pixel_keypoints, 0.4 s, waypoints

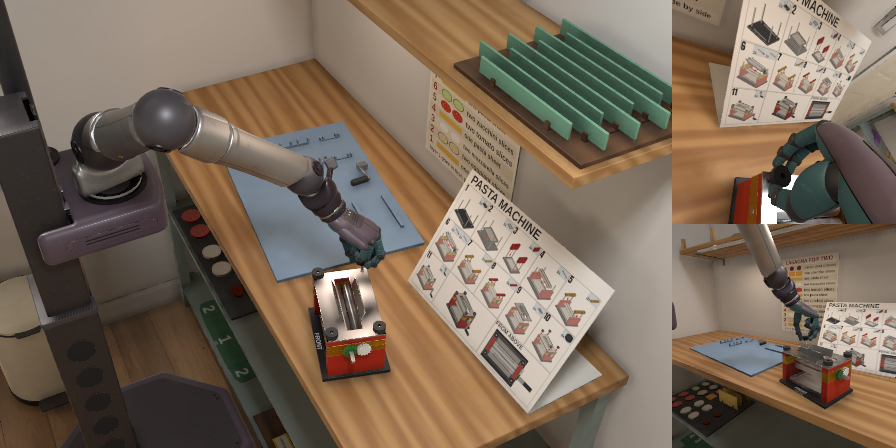R 52 72 1666, 0 76 65, 97 16 -19, 17, tips 15 31 124, 24 63 125, 6 63 125, -10 43 56, -22 42 50. Base. Camera 1290, -1 -76 -65

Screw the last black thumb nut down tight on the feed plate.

R525485499519550499530552500t501514496i499494498m500492497r500499500l501500501 B500500500
